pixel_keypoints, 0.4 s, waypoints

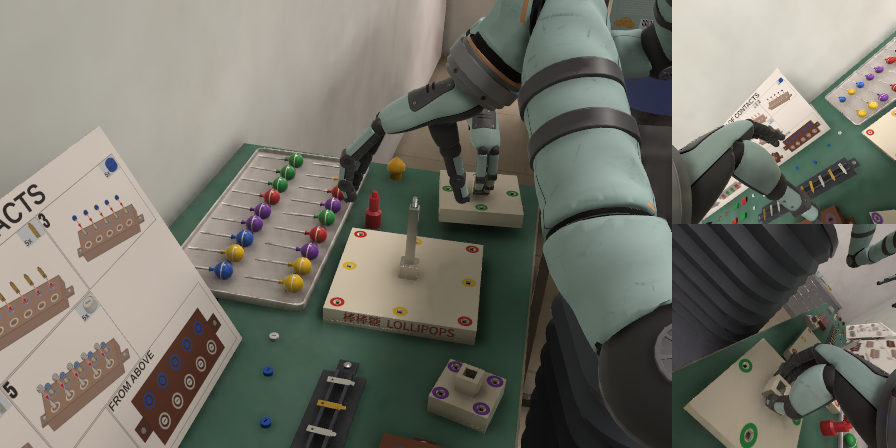R 223 -65 1109, -2 84 54, -12 53 -84, 19, tips 13 24 104, 20 56 105, 5 56 104. L 63 -31 652, -2 84 54, 100 6 -6, 81, tips 13 10 103, 20 -89 104, 5 -90 105. Base. Camera 1398, 2 -84 -54

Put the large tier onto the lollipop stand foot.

R647267426636382426636393435t501518494i499491497m500491496 L579257500 B500500500
